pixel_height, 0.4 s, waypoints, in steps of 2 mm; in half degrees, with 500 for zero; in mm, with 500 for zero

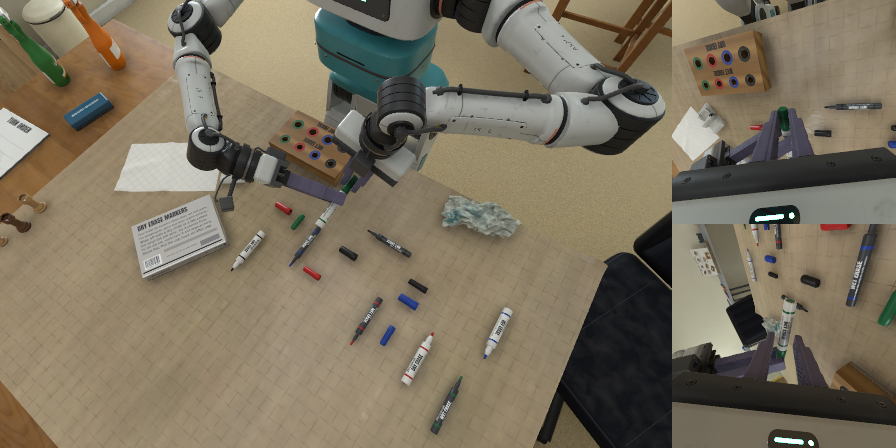R -41 615 353, 87 47 -16, -34 80 50, 32. L -8 602 381, -27 95 16, 78 32 -54, 16. Camera 1598, -6 90 43, 100 7 0

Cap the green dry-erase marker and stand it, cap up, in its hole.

R307189494502504495500 L348174499512496498484
